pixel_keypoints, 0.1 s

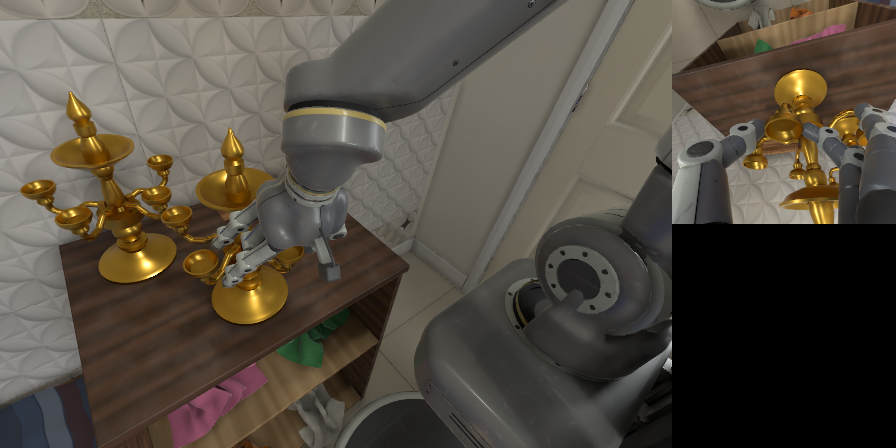R -74 38 515, -26 46 85, -92 15 -36, 45, tips 0 -36 175, 30 95 176, 0 32 178, -30 101 174. Base. Camera 571, 8 -77 -63

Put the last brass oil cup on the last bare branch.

R466478500473529502431541499t500497500i500500500m500503500r500500500 B500500500
